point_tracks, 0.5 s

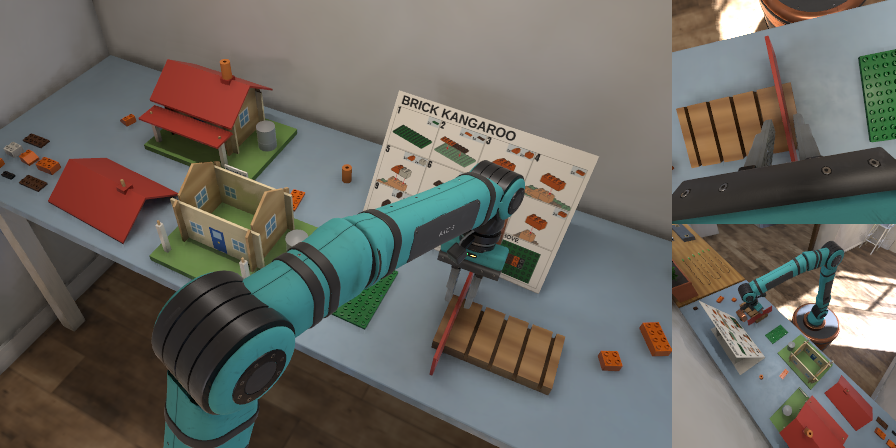R 229 137 1067, -15 86 48, -90 -32 30, 26. Base. Camera 977, 0 -68 -74
0: (475.5, 241.8, 1.009)
1: (470.2, 300.9, 1.061)
2: (446.5, 292.1, 1.074)
base: (0.000, 0.000, 0.000)

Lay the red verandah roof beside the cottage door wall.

0: (470.8, 258.9, 1.045)
1: (465.8, 315.3, 1.096)
2: (442.9, 306.5, 1.110)
